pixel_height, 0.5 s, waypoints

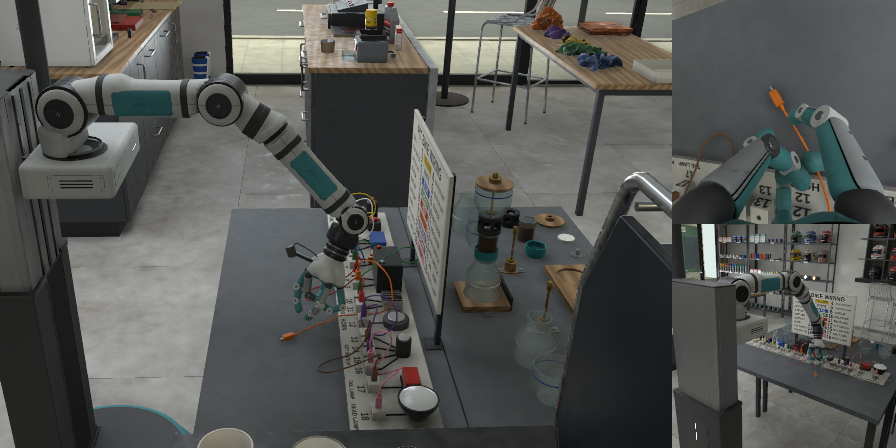R -53 961 1492, -42 86 -28, 72 50 48, 38, tips 0 28 99, 20 -6 147, 16 21 108, -16 21 108, -19 -6 146. Base. Camera 1022, 1 44 90, 100 -2 0

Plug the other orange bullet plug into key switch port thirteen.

R294325031501503500499i500500500m500500500r500500501l501501499 B500500500
